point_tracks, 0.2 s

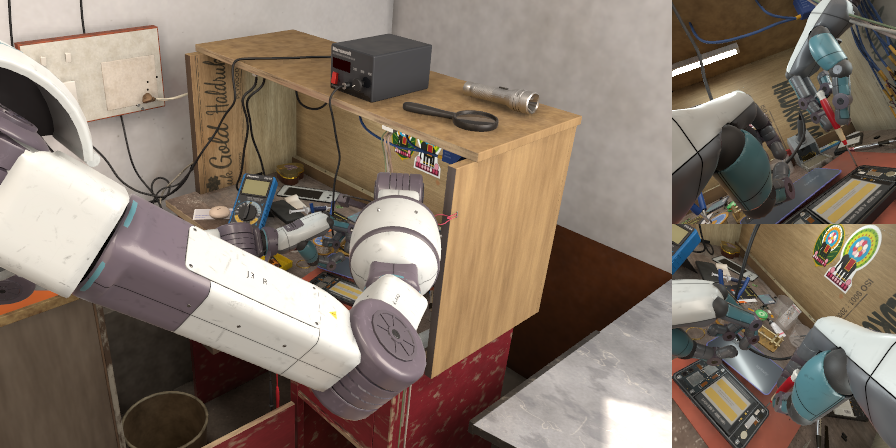R 96 75 1416, -12 85 52, 27 -48 84, 0, tips 21 44 153, 24 70 155, 9 56 79. L 24 67 1494, 71 49 50, -59 81 5, 0, tips 24 -45 133, 27 -72 136, 9 -54 92. Base. Camera 1592, 3 -88 -47
0: (389.8, 210.1, 1.354)
1: (379.6, 261.3, 1.408)
2: (381.5, 256.3, 1.425)
3: (0.021, 0.044, 0.153)
4: (0.024, 0.070, 0.155)
5: (0.009, 0.056, 0.079)
10: (306.2, 226.9, 1.433)
11: (343.2, 256.8, 1.494)
12: (348.5, 249.6, 1.493)
13: (0.024, -0.045, 0.133)
14: (0.027, -0.072, 0.136)
15: (0.009, -0.054, 0.092)
base: (0.000, 0.000, 0.000)

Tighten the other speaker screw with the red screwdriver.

0: (390.3, 210.8, 1.355)
1: (380.0, 261.9, 1.409)
2: (382.0, 256.9, 1.426)
3: (0.024, 0.057, 0.149)
4: (0.026, 0.056, 0.150)
10: (306.3, 227.0, 1.433)
11: (343.2, 257.0, 1.494)
12: (348.5, 249.8, 1.493)
15: (0.009, -0.054, 0.093)
